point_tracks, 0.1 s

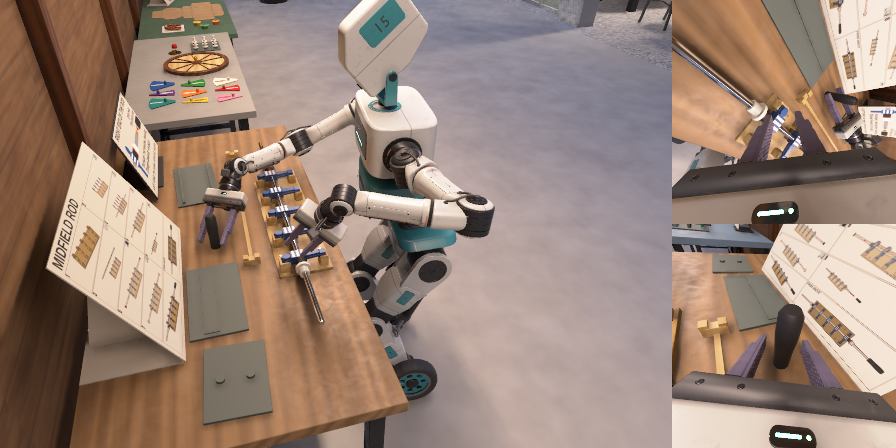R -380 50 1578, -21 90 -38, -97 -14 21, 64. L -106 61 1398, -48 45 75, -80 -59 -15, 41. Base. Camera 994, -2 -81 -59
0: (222.6, 204.6, 1.624)
1: (223.8, 241.2, 1.569)
2: (198.6, 237.3, 1.587)
10: (315.8, 225.6, 1.307)
11: (286.9, 238.9, 1.393)
12: (305.0, 251.9, 1.402)
base: (0.000, 0.000, 0.000)

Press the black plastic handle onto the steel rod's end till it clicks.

0: (222.6, 204.6, 1.624)
1: (217.8, 240.3, 1.573)
2: (204.5, 238.2, 1.583)
